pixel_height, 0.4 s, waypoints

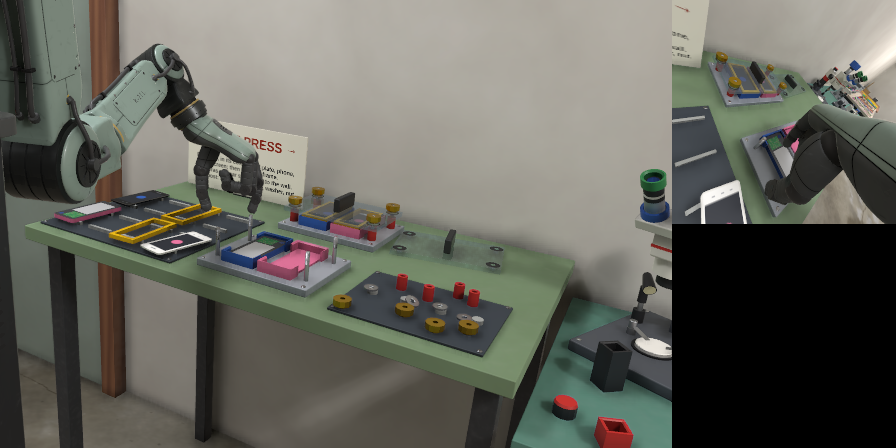R -166 338 1111, 2 100 -1, 100 -1 9, 41, tips 20 15 149, 19 97 150, 8 52 89, -14 49 79. Camera 431, 3 31 95, 100 -8 0

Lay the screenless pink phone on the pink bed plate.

R202198090500450501499t500500500i500500500m500500500r500500499
